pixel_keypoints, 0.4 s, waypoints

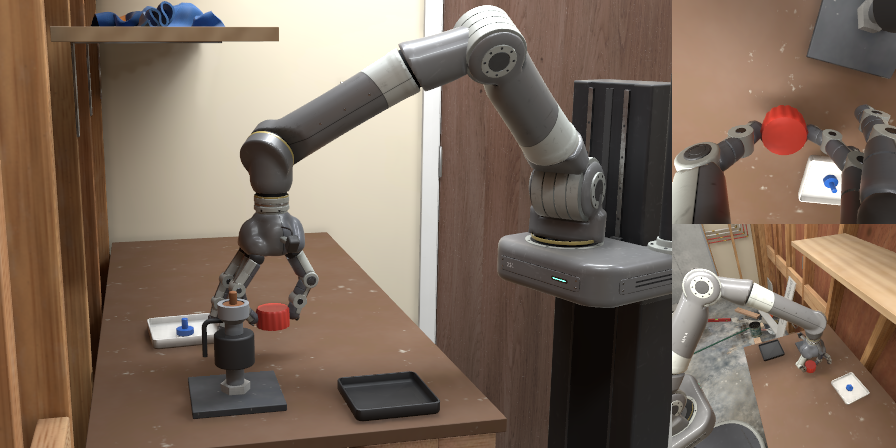R -110 149 1533, 0 98 20, -92 7 -38, 50, tips 0 -38 175, 30 95 177, 0 36 178, -30 95 176. Base. Camera 547, 0 -98 -21

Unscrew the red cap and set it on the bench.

R437562511454658507423663515t500521494i500500500m500468490r500500500 B500500500
